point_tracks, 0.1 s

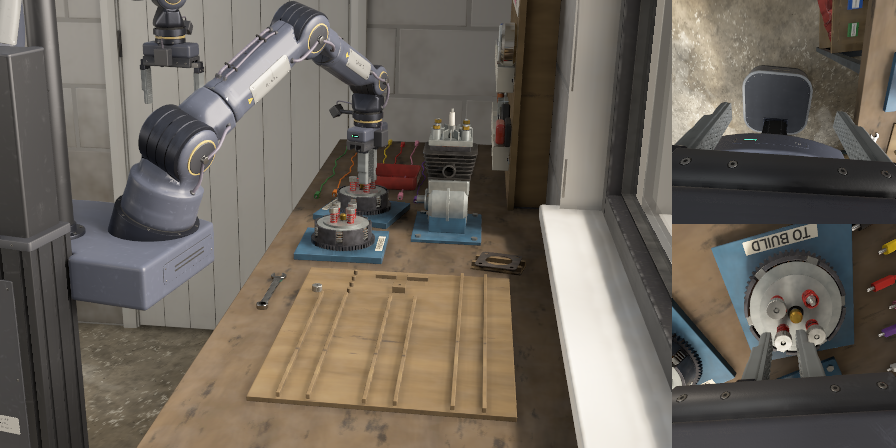R 71 -108 2153, 0 95 31, 51 -27 82, 25. L -348 -266 2014, 0 95 31, 94 11 -31, 110. Base. Camera 668, 0 -95 -31
0: (366.7, 124.4, 2.116)
1: (361.4, 178.2, 2.135)
2: (370.9, 173.8, 2.171)
10: (169.5, 42.0, 1.977)
11: (199.6, 100.7, 1.993)
12: (145.6, 96.7, 2.034)
base: (0.000, 0.000, 0.000)

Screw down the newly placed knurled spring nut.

0: (366.8, 124.4, 2.115)
1: (366.1, 178.6, 2.131)
2: (366.3, 173.4, 2.174)
10: (169.4, 42.0, 1.977)
11: (199.5, 100.7, 1.993)
12: (145.5, 96.7, 2.034)
